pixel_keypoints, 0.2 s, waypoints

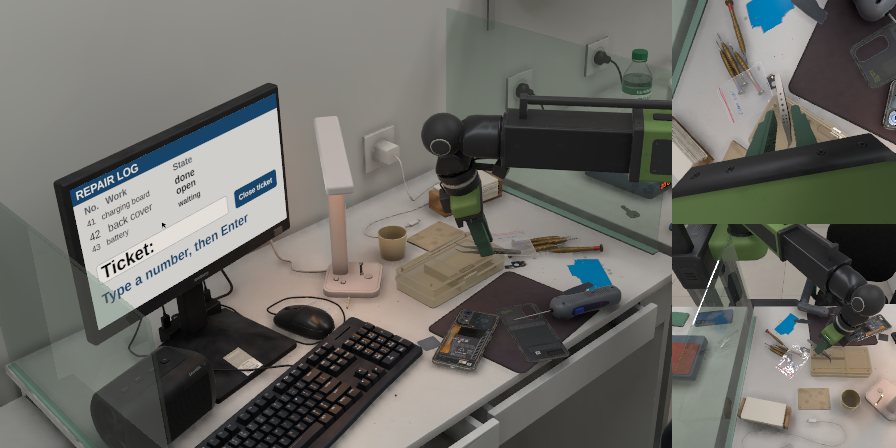R 271 35 1838, 36 72 60, -7 66 -75, 24. Camera 1010, -5 -87 -49

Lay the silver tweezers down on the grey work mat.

R633461487647507495647536498
